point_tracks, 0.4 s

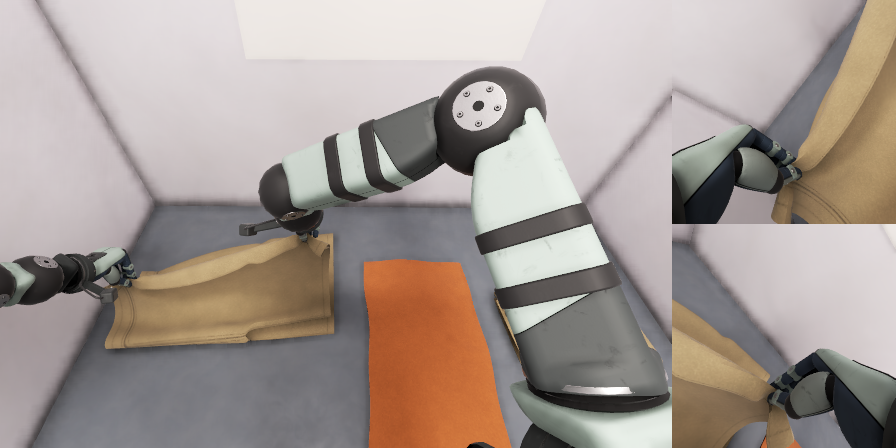R -64 20 663, 0 66 75, 2 -75 66, 0, tips 12 32 104, 18 42 105, 4 43 105, -10 39 103. L -426 113 675, 0 61 79, -3 79 -61, 0, tips 14 -31 104, 18 -43 106, 4 -41 104, -11 -38 102. Base. Head -17 49. Camera 1524, 0 -66 -75
0: (297.8, 189.0, 0.573)
1: (302.7, 236.7, 0.657)
2: (303.5, 229.0, 0.670)
3: (0.012, 0.032, 0.104)
4: (0.018, 0.042, 0.105)
5: (0.004, 0.043, 0.105)
6: (-0.010, 0.039, 0.103)
10: (94.0, 245.3, 0.580)
11: (125.7, 282.4, 0.668)
12: (129.8, 273.8, 0.681)
13: (0.014, -0.031, 0.104)
14: (0.018, -0.043, 0.106)
15: (0.004, -0.041, 0.104)
16: (-0.011, -0.038, 0.102)
base: (0.000, 0.000, 0.000)
head: (-0.299, 0.850)

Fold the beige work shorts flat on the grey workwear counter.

0: (292.7, 196.7, 0.560)
1: (298.3, 244.5, 0.643)
2: (299.2, 236.6, 0.656)
3: (0.019, 0.072, 0.078)
4: (0.015, 0.016, 0.090)
5: (0.005, 0.030, 0.098)
10: (83.8, 254.3, 0.566)
11: (117.5, 291.0, 0.655)
12: (121.8, 282.0, 0.667)
13: (0.019, -0.071, 0.078)
14: (0.015, -0.017, 0.091)
15: (0.004, -0.030, 0.098)
16: (-0.010, -0.039, 0.102)
base: (0.017, -0.013, 0.000)
head: (-0.301, 0.851)
